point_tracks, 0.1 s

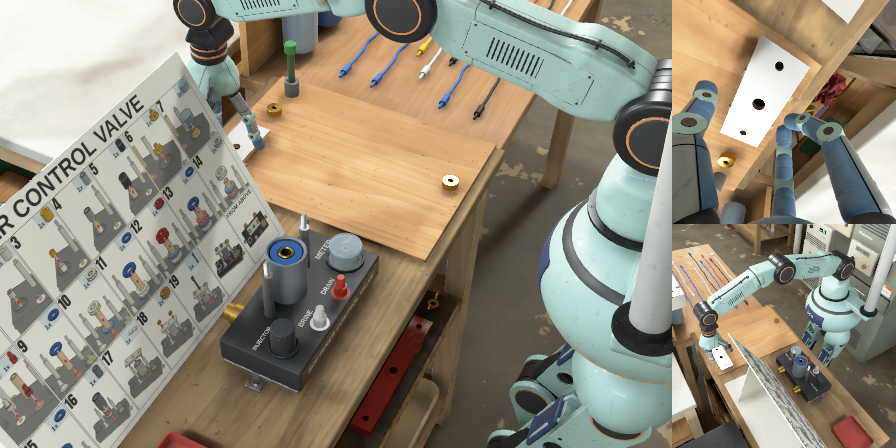R -206 -165 1594, -1 71 70, -89 -32 31, 51, tips 0 -84 146, 8 4 147, -7 4 147. Base. Camera 1067, 1 -71 -71
0: (210.1, 69.7, 1.510)
1: (233.4, 133.5, 1.583)
2: (198.2, 121.5, 1.605)
3: (0.000, -0.084, 0.146)
4: (0.008, 0.004, 0.147)
5: (-0.007, 0.004, 0.147)
base: (0.000, 0.000, 0.000)

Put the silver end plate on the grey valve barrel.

0: (210.0, 72.8, 1.515)
1: (233.3, 135.9, 1.589)
2: (198.1, 123.8, 1.611)
3: (0.000, -0.086, 0.145)
4: (0.007, 0.004, 0.147)
